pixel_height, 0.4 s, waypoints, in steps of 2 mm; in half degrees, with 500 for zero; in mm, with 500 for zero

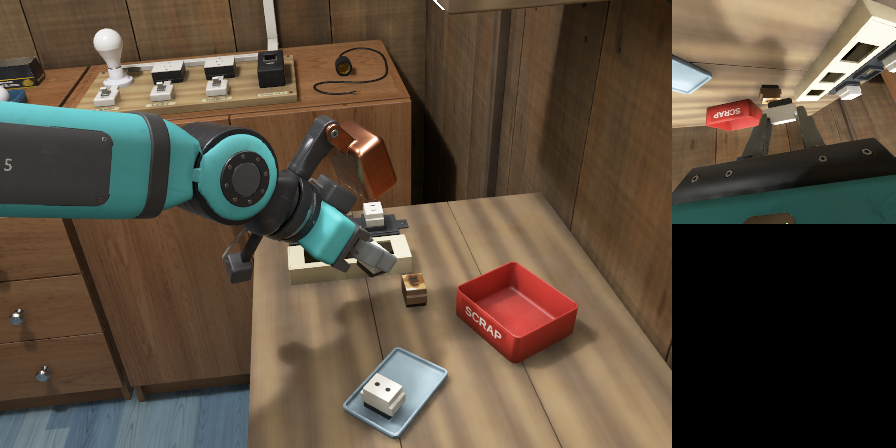R 15 413 572, 61 70 38, -53 0 85, 36. Camera 1290, -3 55 84, 100 6 0

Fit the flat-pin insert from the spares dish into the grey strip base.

R346202436502539496489
